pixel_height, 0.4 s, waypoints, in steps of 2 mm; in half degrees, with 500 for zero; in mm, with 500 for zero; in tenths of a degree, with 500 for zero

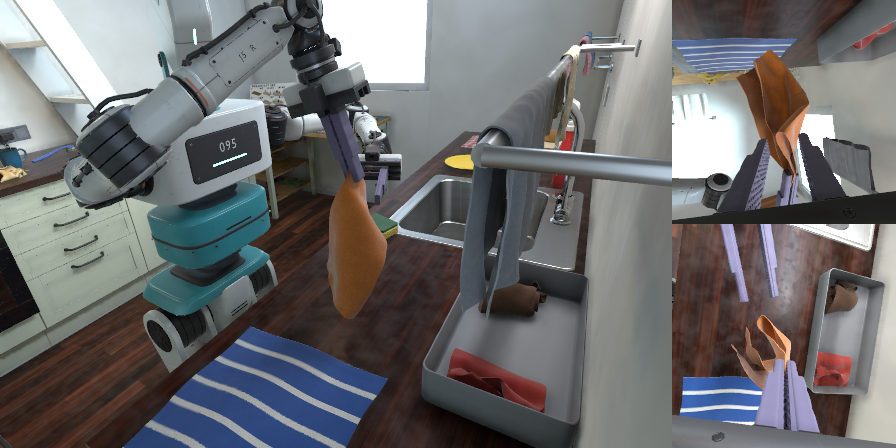R 18 216 633, 28 96 -1, 83 -25 -51, 3. L 42 305 743, -20 13 -97, 98 0 -20, 38. Base. Camera 1444, -3 44 90, 100 6 0

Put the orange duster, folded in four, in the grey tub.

R353173613500500500497 L360212566501496500500 B500500500
